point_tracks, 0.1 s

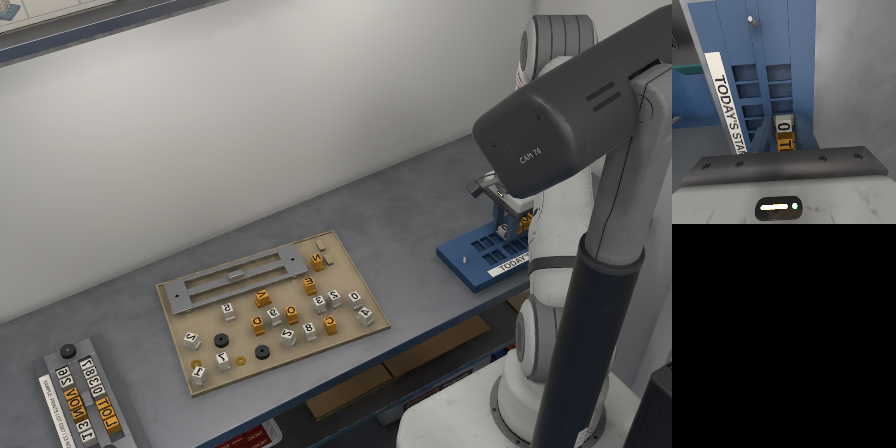R 349 10 1608, 4 73 68, -50 -57 65, 32. Base. Camera 1159, -4 -73 -68
0: (510.0, 183.6, 1.526)
1: (511.7, 235.2, 1.591)
2: (495.6, 220.8, 1.625)
base: (0.000, 0.000, 0.000)

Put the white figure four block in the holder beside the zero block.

0: (510.4, 181.3, 1.522)
1: (512.0, 233.2, 1.587)
2: (495.9, 218.7, 1.621)
